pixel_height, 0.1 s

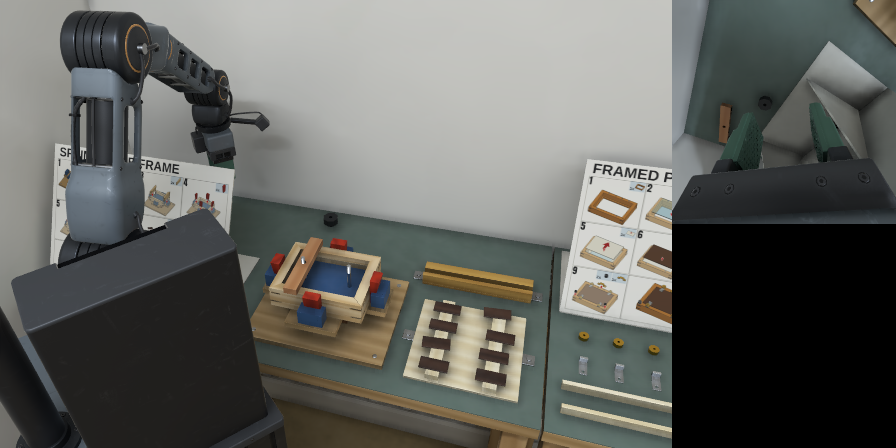R -276 684 1091, 0 100 0, 41 0 -91, 52. Base. Camera 882, -3 61 79, 100 4 0

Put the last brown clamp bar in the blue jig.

R204171170500512500500 B500500500
